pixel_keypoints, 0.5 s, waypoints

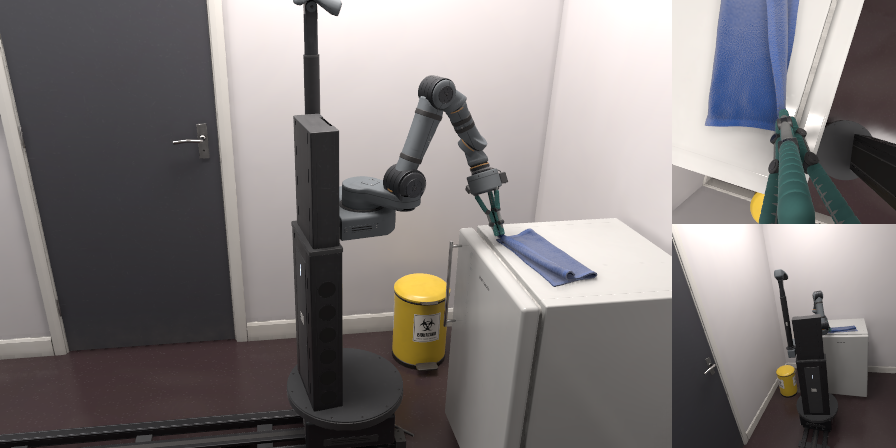R 525 24 1931, 29 96 0, -43 13 -90, 5. Base. Camera 1678, -1 -92 -39

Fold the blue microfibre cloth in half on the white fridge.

R654448496666501494664502498
